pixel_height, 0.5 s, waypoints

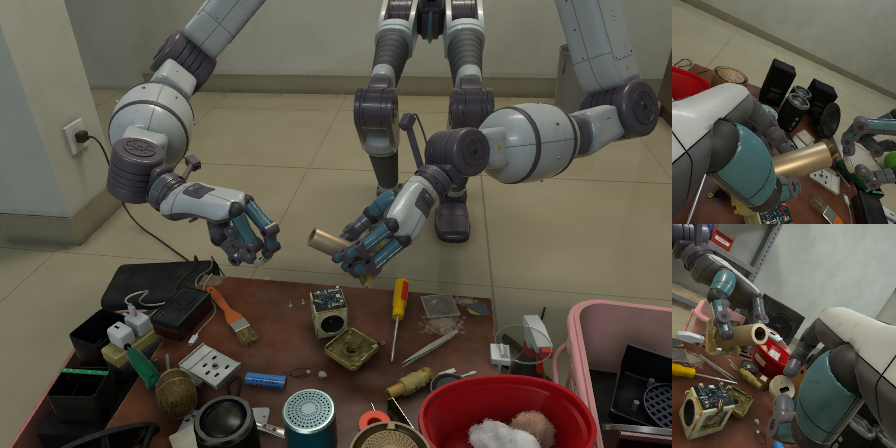R -138 483 674, 49 84 -24, 69 -53 -48, 13, tips 25 34 133, 26 80 135, 9 56 79. L -6 480 694, -83 55 -3, -3 0 100, 24, tips 22 -34 153, 30 -80 154, 5 -78 154. Camera 648, -2 53 85, 100 4 0

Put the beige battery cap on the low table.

R256290112525549517487t500504498i501495498m500500500 L344248168500500500485t503464487i500522493m502515493
